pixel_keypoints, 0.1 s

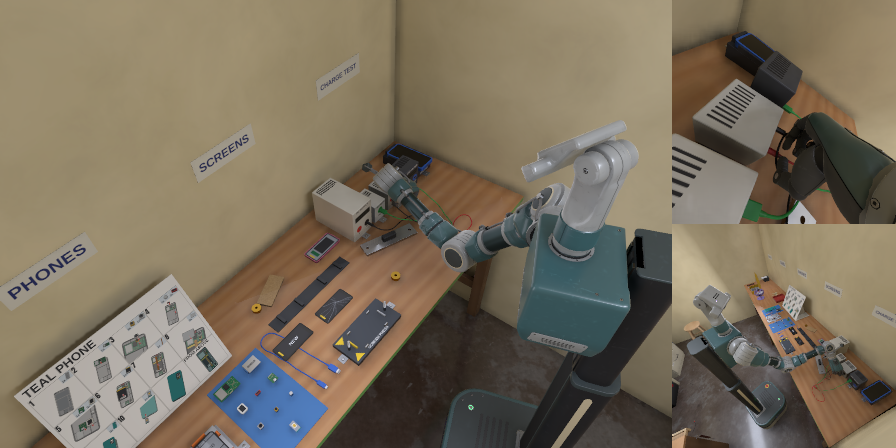R 227 -77 1685, 3 67 75, 68 -56 47, 3, tips 17 33 106, 19 60 107, 6 44 73, -10 41 62, -22 40 57. Base. Camera 1226, -7 -69 -72

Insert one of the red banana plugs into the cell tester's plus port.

R572419481565462480571454484t501498500i498505500m500500501r500500502l500500502 B500500500
